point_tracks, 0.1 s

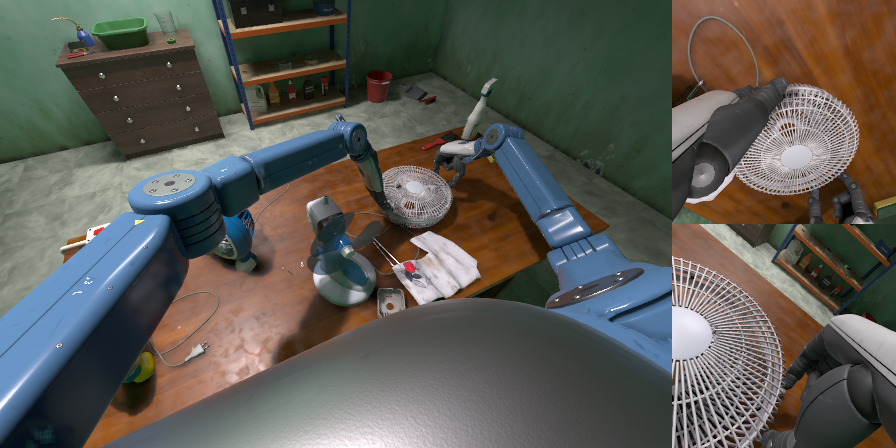R 420 -179 1079, -1 62 78, -46 -70 55, 34, tips 17 28 176, 20 106 178, 9 62 103, -14 57 92, -30 56 83. L 205 -193 916, 87 -19 45, 20 -70 -68, 41, tips 79 -148 106, 38 -204 138, 6 -217 146, -25 -206 138, -56 -174 121. Camera 806, 0 -64 -77
0: (453.2, 151.5, 0.985)
1: (447.6, 181.2, 1.064)
2: (438.1, 172.8, 1.094)
3: (0.017, 0.028, 0.176)
4: (0.020, 0.106, 0.178)
5: (0.009, 0.062, 0.103)
6: (-0.014, 0.057, 0.092)
7: (-0.030, 0.056, 0.083)
10: (367.3, 168.2, 0.862)
11: (400.4, 156.6, 0.895)
12: (393.8, 172.3, 0.937)
13: (0.079, -0.148, 0.106)
14: (0.038, -0.204, 0.138)
15: (0.006, -0.217, 0.146)
16: (-0.025, -0.206, 0.138)
17: (-0.056, -0.174, 0.121)

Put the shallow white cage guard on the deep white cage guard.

0: (453.2, 151.5, 0.985)
1: (447.4, 181.1, 1.064)
2: (438.2, 173.0, 1.093)
3: (0.021, 0.029, 0.177)
4: (0.022, 0.104, 0.178)
5: (0.009, 0.062, 0.102)
7: (-0.030, 0.056, 0.082)
10: (367.8, 167.9, 0.862)
11: (399.9, 158.6, 0.901)
12: (395.3, 169.6, 0.930)
13: (0.078, -0.148, 0.106)
14: (0.038, -0.204, 0.137)
15: (0.007, -0.200, 0.161)
